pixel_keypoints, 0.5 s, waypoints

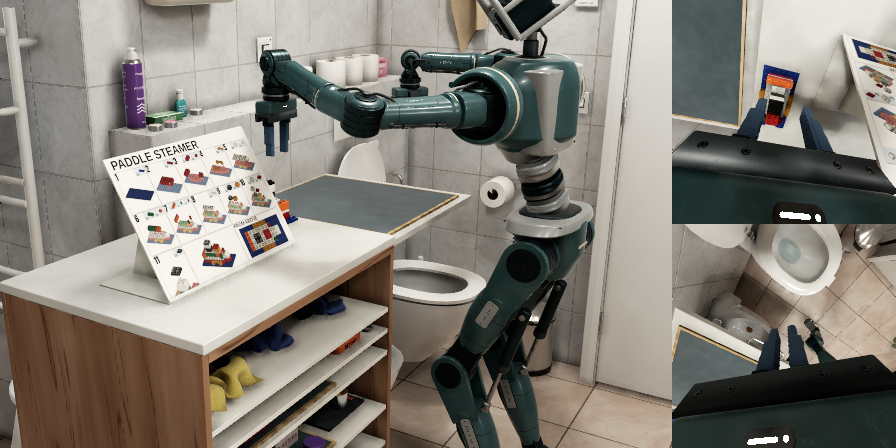R 238 -322 2595, 1 95 30, 96 -9 26, 12. L -144 -183 1955, 0 96 30, -53 25 -81, 47. Base. Camera 1506, 0 -95 -30

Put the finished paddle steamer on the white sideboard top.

R572296500567351500576350500 L443315497437392499451386496
